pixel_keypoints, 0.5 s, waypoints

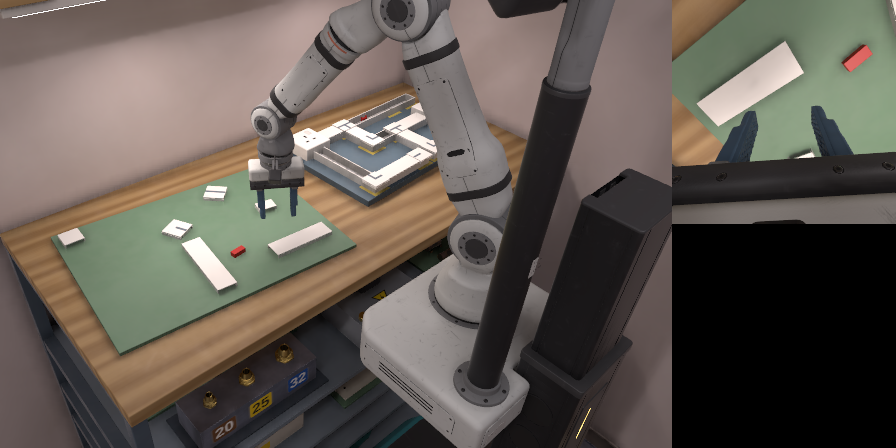R -125 -28 1305, -2 79 61, -99 8 -14, 54. Base. Camera 1744, 4 -79 -61

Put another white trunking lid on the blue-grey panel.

R368464431391528444357547424 B500500500
